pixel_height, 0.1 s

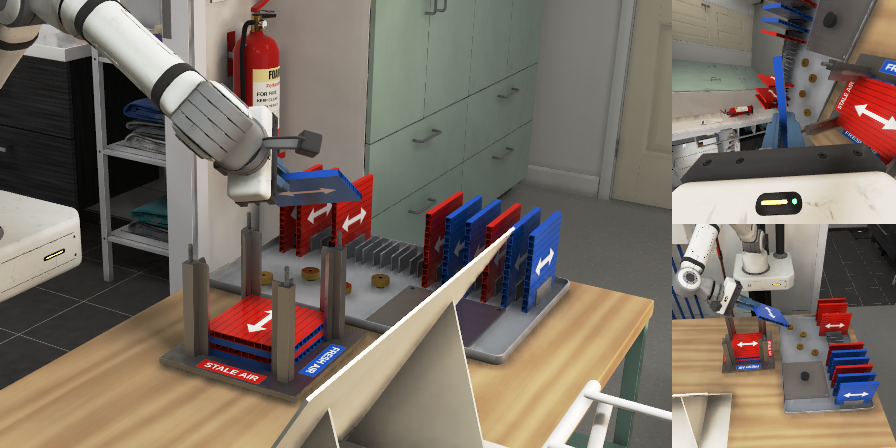R -61 415 1271, 29 54 79, 2 82 -57, 8. Base. Camera 643, 1 35 94, 100 -3 0

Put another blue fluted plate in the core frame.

R252188229522515507497 B500500500
